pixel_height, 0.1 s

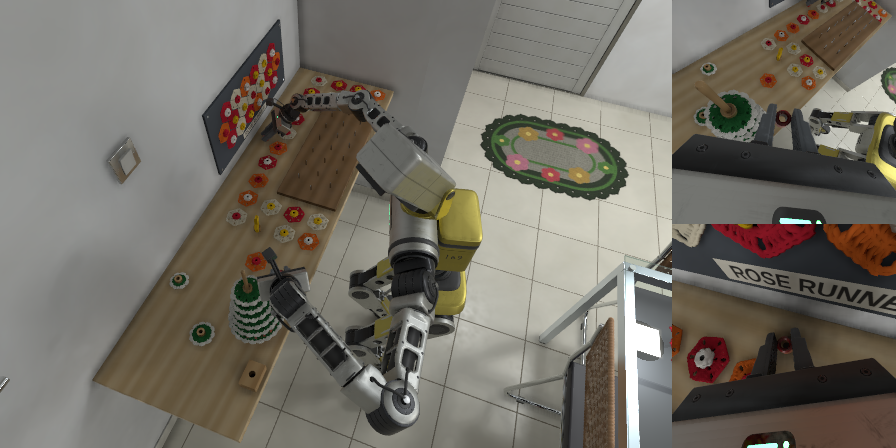R -246 1265 1296, -70 71 -12, -18 0 98, 20. L -109 974 525, -18 71 68, 97 0 26, 22. Base. Camera 1288, 2 82 57, 100 -3 0

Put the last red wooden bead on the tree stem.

R263130052500499500497 L279271314500500500498 B500500500
